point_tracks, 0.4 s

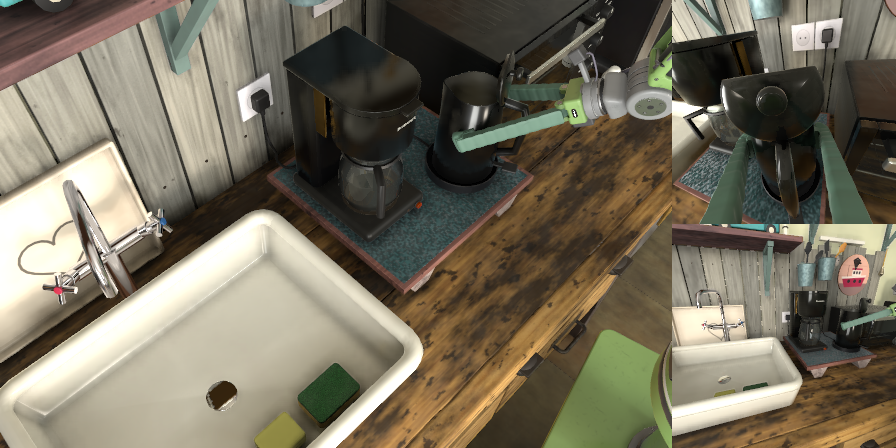R 266 -207 1189, -78 4 62, 40 -73 55, 119. Camera 966, -2 -61 -79
0: (531.0, 107.3, 1.115)
1: (460.7, 140.5, 1.150)
2: (480.1, 95.2, 1.228)

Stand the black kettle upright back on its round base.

0: (531.2, 106.8, 1.114)
1: (459.2, 143.7, 1.144)
2: (481.5, 91.7, 1.233)
